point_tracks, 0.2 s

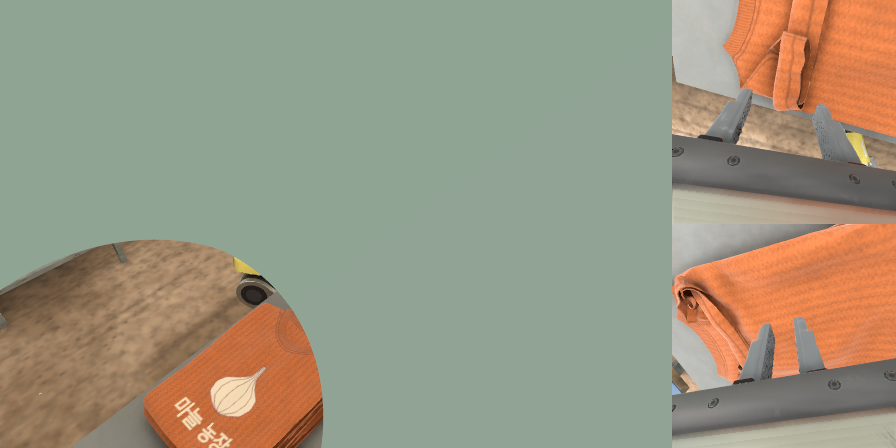R 363 -88 1248, 19 74 64, -64 59 -50, 22. L 305 -187 1412, 19 74 64, -64 59 -49, 64. Base. Camera 750, -8 -83 -56
0: (459.4, 158.3, 1.171)
1: (462.9, 188.9, 1.258)
2: (455.8, 196.8, 1.238)
10: (425.6, 134.6, 1.335)
11: (420.7, 173.3, 1.391)
12: (434.2, 159.8, 1.433)
base: (0.000, 0.000, 0.000)

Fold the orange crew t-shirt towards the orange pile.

0: (448.7, 162.1, 1.166)
1: (451.5, 194.3, 1.250)
2: (445.4, 200.7, 1.232)
10: (425.4, 133.6, 1.333)
11: (420.0, 172.5, 1.388)
12: (433.6, 159.4, 1.431)
